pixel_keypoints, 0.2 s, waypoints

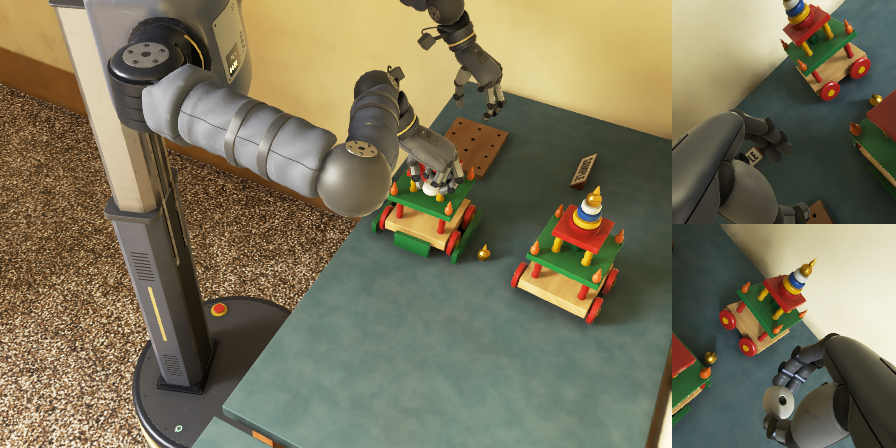R 175 -73 1252, 2 71 70, 98 13 -16, 26, tips 15 27 124, 23 68 125, 6 69 125, -10 43 56, -22 42 51. L 294 -247 1461, -1 70 71, -80 -43 42, 50, tips 15 -14 124, 24 -79 125, 7 -79 125, -10 -40 66, -22 -39 59. Base. Camera 1101, 0 -70 -71

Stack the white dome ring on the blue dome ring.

R604325522590404518608404523t501513497i499494499m500494498r500500500l501500500 L645253500621317501651336499t500500500i500499500r500500500l501500500 B500500500
